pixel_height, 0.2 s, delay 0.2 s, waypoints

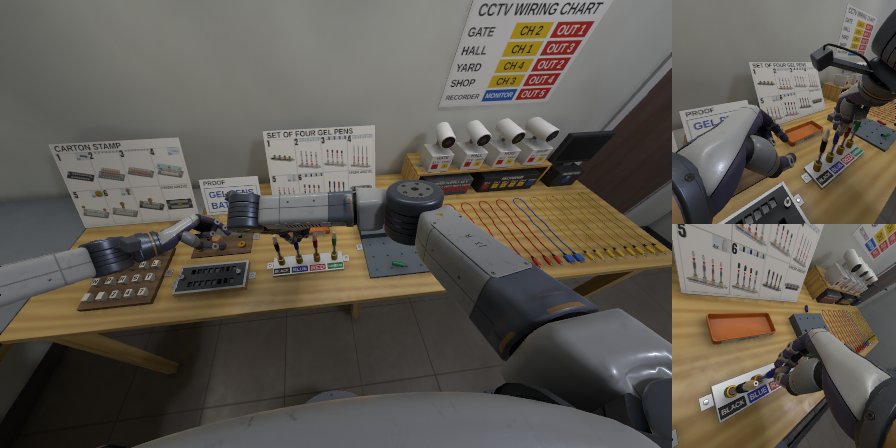R -121 519 401, 0 100 0, 66 0 75, 3, tips 15 37 124, 23 56 125, 6 55 125, -10 43 56, -22 42 51. L -305 481 372, 72 68 12, -13 30 -94, 10, tips 15 -29 124, 15 -64 125, 7 -44 74, -10 -40 66, -21 -39 60. Base. Head -7 49. Camera 656, 0 75 66, 100 0 0

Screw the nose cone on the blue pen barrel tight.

R294237138500500500508t500495500i500504500m500504500r500499500l500500500 L223237175500500500501t500500500i500500500m500500499l500500500 B500500499
